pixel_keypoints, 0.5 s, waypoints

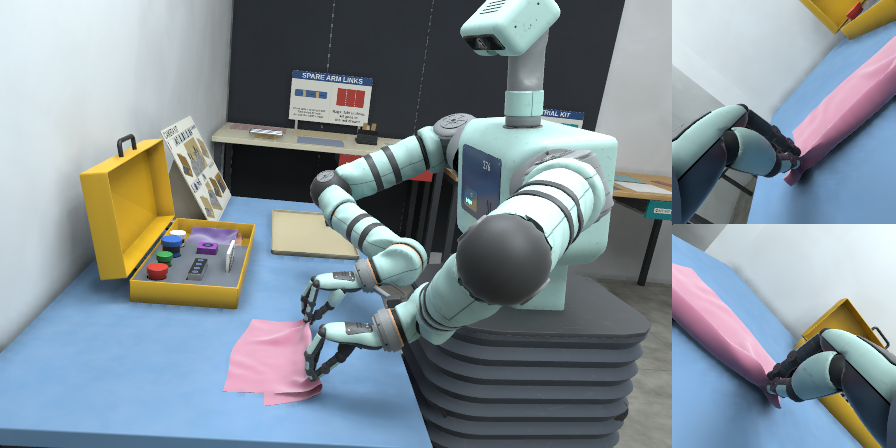R -50 171 1042, -53 82 20, -84 -49 -23, 0, tips 14 32 105, 20 41 105, 3 38 105. L -32 225 858, -53 82 20, 84 49 22, 0, tips 13 -34 105, 19 -43 106, 3 -40 105. Base. Camera 488, 11 -96 -28

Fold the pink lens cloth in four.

R520566505487645504478637503t500519493i497491496m501495497 L535633506496728505485720505t501486495i498510496m501503498 B500500500
